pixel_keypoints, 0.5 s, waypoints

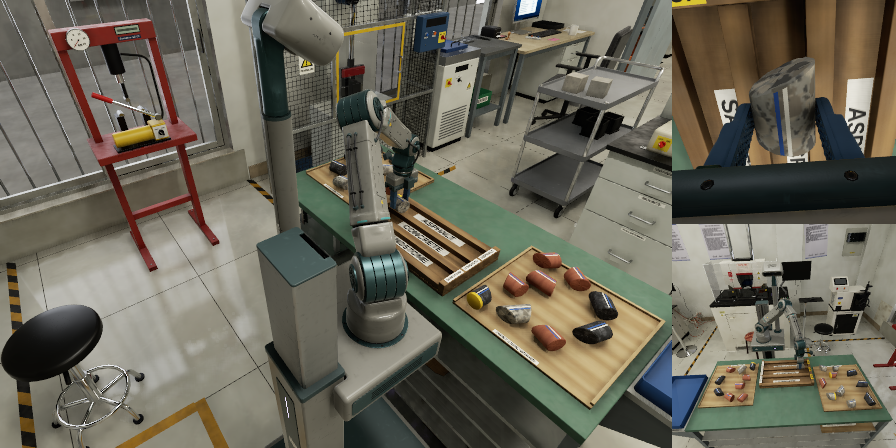R 224 -78 1387, 1 80 60, 80 -37 47, 49. Base. Camera 886, -1 -80 -60

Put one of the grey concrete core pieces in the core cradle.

R564439518556485519568477515
